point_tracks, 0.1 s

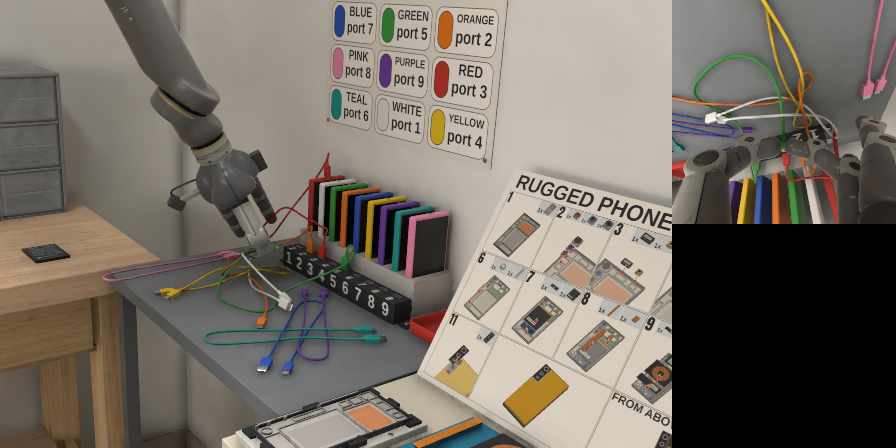R -122 33 1273, 38 80 46, -26 -38 89, 4, tips 0 -16 159, 30 101 174, 0 12 161, -30 96 176. Base. Camera 473, 4 -96 -29
0: (230.5, 183.9, 1.218)
1: (263.5, 245.9, 1.262)
2: (261.1, 240.1, 1.283)
3: (0.000, -0.016, 0.159)
4: (0.030, 0.101, 0.174)
5: (0.000, 0.012, 0.161)
6: (-0.030, 0.096, 0.176)
base: (0.000, 0.000, 0.000)

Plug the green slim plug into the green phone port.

0: (230.0, 175.7, 1.214)
1: (257.9, 241.2, 1.255)
2: (257.7, 236.2, 1.273)
3: (0.000, -0.004, 0.151)
4: (0.030, 0.100, 0.174)
5: (0.000, -0.008, 0.149)
